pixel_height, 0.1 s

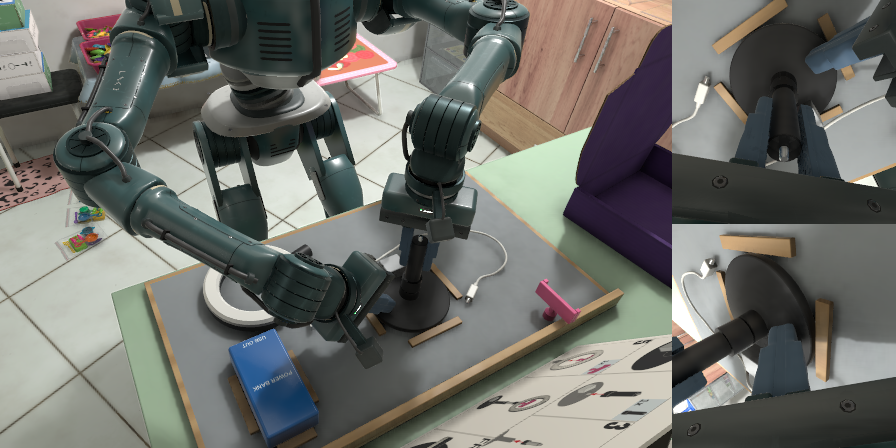R 86 561 424, 56 70 44, -55 71 -44, 0. L 126 494 452, -1 100 -1, -96 0 28, 21. Base. Camera 598, 2 69 72, 100 -3 0

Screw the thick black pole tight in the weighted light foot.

R380306026500500503500 L415258101500500500494 B500500500
